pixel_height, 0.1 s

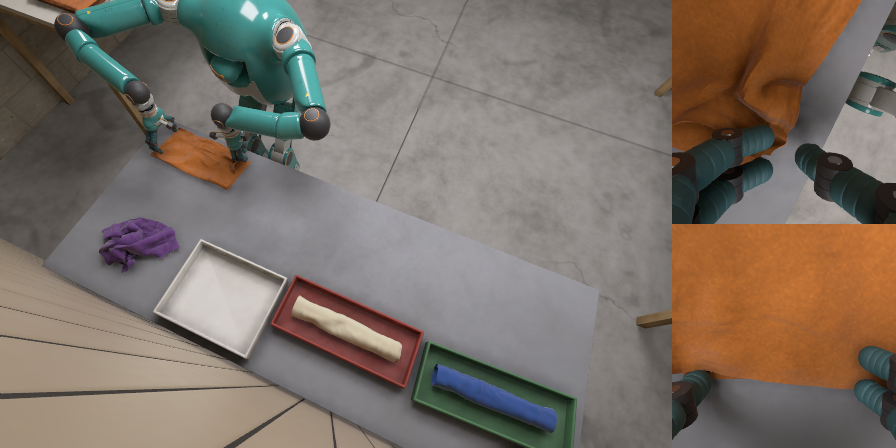R -626 1099 854, -3 100 -1, -39 -2 -92, 90, tips 0 -54 145, 12 54 146, -12 53 147. L -323 1090 785, 4 99 11, 9 -11 99, 13, tips 0 16 145, 12 -14 147, -12 -14 147. Base. Camera 1116, 2 91 42, 100 -2 0

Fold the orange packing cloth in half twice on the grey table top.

R165138015500500500503t500498500i500500501m500502499 L242152026500500500501t500500500i500500500m500500500 B500500500
